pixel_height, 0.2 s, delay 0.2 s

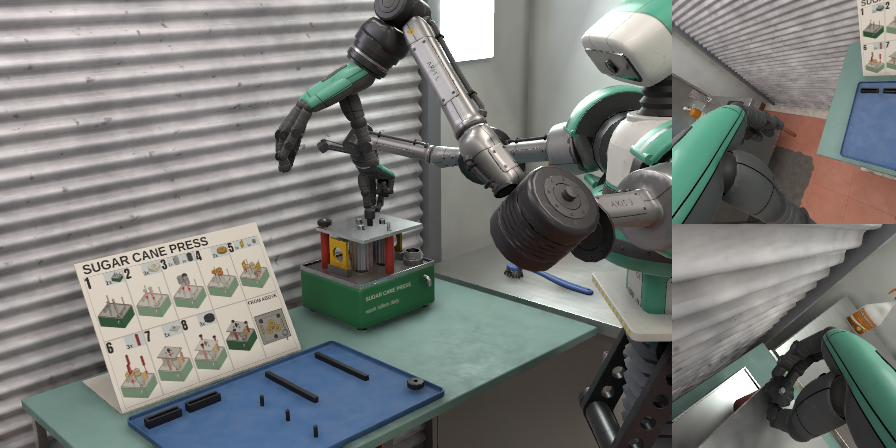R 70 509 2000, 0 100 1, 44 0 90, 26, tips 12 26 124, 24 67 126, 6 66 125, -9 40 58, -22 41 53. L -17 213 1112, 0 100 0, 100 0 -7, 96, tips 15 12 123, 21 -106 124, 4 -106 125, -13 -107 122, -28 -104 102. Base. Camera 739, -1 26 96, 100 4 0

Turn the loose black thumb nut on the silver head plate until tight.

R371207229500454499506t501497500i500503500m500503500r500500501l500500501 L329159526 B500500500
